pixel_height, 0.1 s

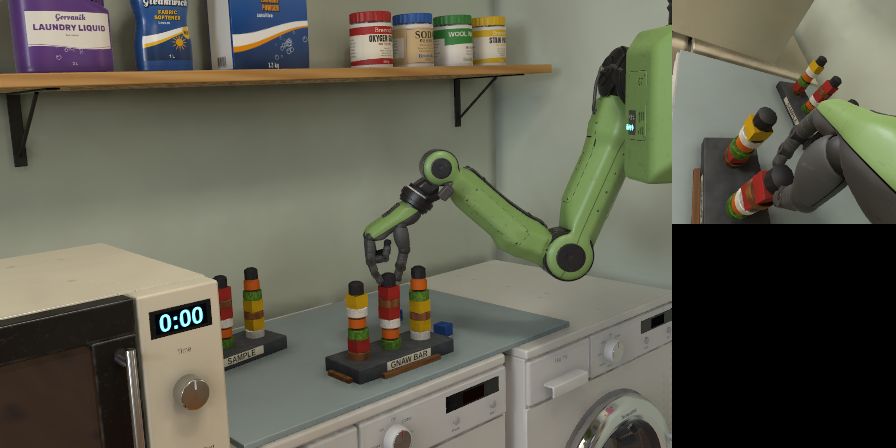R 79 329 1342, 0 100 0, -100 0 -5, 10, tips 7 28 125, 22 61 126, 7 45 69, -10 42 61. Base. Camera 508, -1 17 99, 100 5 0

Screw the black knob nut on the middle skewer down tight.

R386274180500500500490t510512497i496491496m500500500r500500500
